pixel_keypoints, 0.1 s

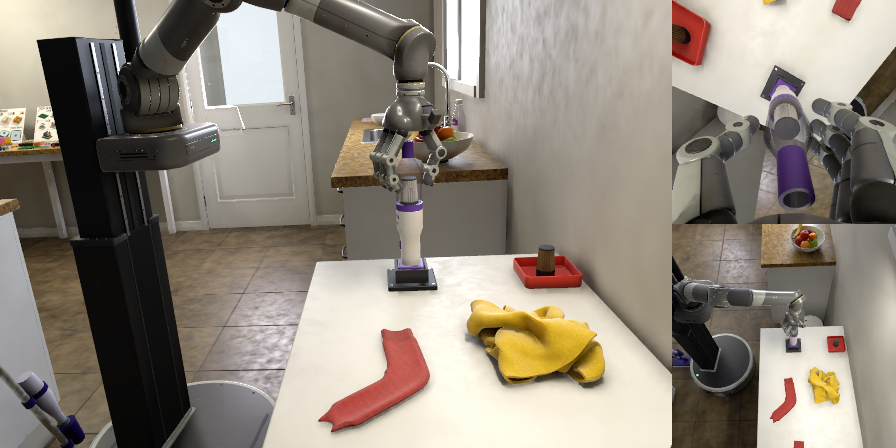R 163 -100 1154, 4 96 26, -93 13 -34, 67, tips 0 -46 176, 30 44 178, 0 45 178, -30 44 178. Camera 496, -7 -95 -29

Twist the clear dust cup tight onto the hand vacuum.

R573344498591424499554430497t500495500i500504500m500504500r500505500
